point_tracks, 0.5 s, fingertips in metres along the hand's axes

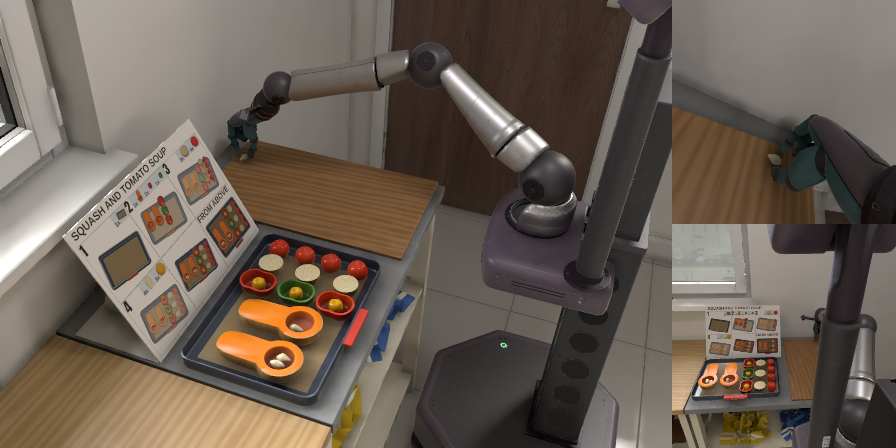R -233 -187 1880, -1 78 63, -82 -37 45, 15, tips 15 26 125, 15 67 126, 6 44 74, -10 40 66, -21 39 59. Base. Camera 1080, 1 -78 -63
0: (239.9, 108.0, 1.805)
1: (248.5, 151.6, 1.873)
2: (238.2, 147.2, 1.888)
3 thumb: (0.015, 0.026, 0.125)
4 index: (0.015, 0.067, 0.126)
5 middle: (0.006, 0.044, 0.074)
6 ring: (-0.010, 0.040, 0.066)
7 little: (-0.021, 0.039, 0.059)
base: (0.000, 0.000, 0.000)

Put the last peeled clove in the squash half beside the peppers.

0: (240.1, 112.2, 1.812)
1: (248.5, 155.4, 1.880)
2: (238.5, 151.1, 1.895)
3 thumb: (0.015, 0.029, 0.125)
4 index: (0.015, 0.065, 0.126)
5 middle: (0.006, 0.044, 0.073)
7 little: (-0.021, 0.040, 0.059)
